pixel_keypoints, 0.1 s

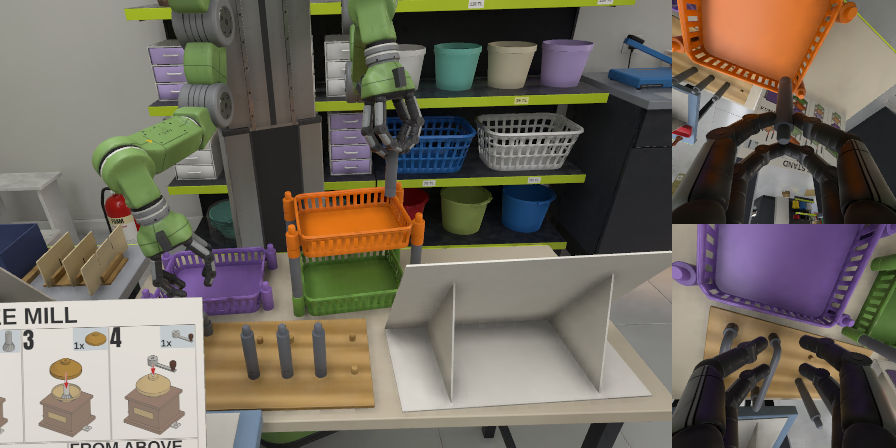R -276 111 830, 29 83 48, 89 -42 19, 34, tips 18 -25 146, 18 25 146, -18 25 147, -18 -25 147. L 112 -137 787, 19 96 20, 87 -26 42, 14, tips 18 15 145, 18 -15 145, -18 -4 141, -18 6 142. Base. Camera 613, -3 -87 -50

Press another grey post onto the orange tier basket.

R327509500343595500371574501t500500500i500501500m500501500r500500500 L556281555569375549561377559t500471484i500540475m500527482r500472482 B500500500
